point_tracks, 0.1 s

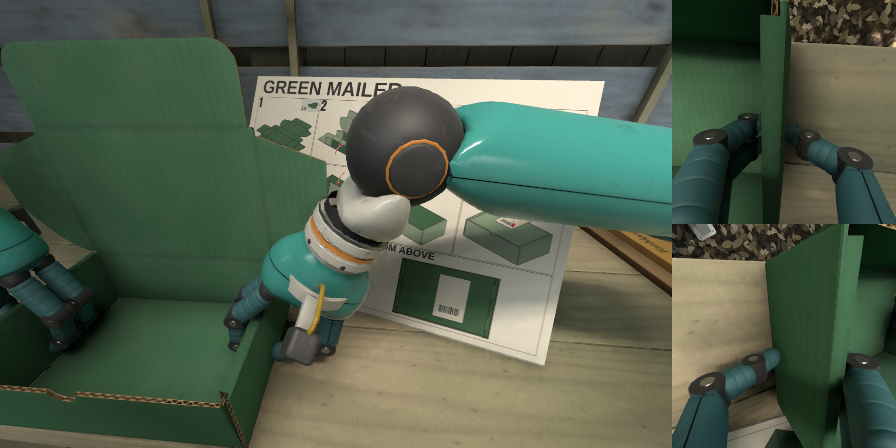R -68 127 285, -47 74 48, -88 -44 -18, 10, tips 0 -12 142, 12 16 146, -12 15 145. L -309 119 301, 8 86 50, -99 3 11, 3, tips 0 7 142, 12 -13 146, -12 -13 145. Base. Head -20 30. Camera 1059, 0 -86 -50
0: (320.9, 268.6, 0.228)
1: (282.8, 349.9, 0.288)
2: (256.1, 339.3, 0.282)
3: (0.000, -0.012, 0.142)
4: (0.012, 0.016, 0.146)
5: (-0.012, 0.015, 0.145)
10: (-25.3, 239.7, 0.242)
11: (45.2, 330.4, 0.303)
12: (63.9, 330.8, 0.300)
13: (0.000, 0.007, 0.142)
14: (0.012, -0.013, 0.146)
15: (-0.012, -0.013, 0.145)
base: (0.000, 0.000, 0.000)
head: (-0.349, 0.526)

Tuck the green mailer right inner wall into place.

0: (308.1, 265.9, 0.227)
1: (277.7, 349.2, 0.288)
2: (259.6, 343.2, 0.285)
3: (0.000, -0.002, 0.138)
4: (0.012, 0.002, 0.141)
5: (-0.012, 0.002, 0.140)
10: (-26.1, 240.3, 0.242)
11: (45.1, 330.8, 0.303)
12: (61.2, 331.2, 0.300)
13: (0.000, -0.012, 0.130)
14: (0.012, -0.002, 0.142)
15: (-0.012, 0.001, 0.140)
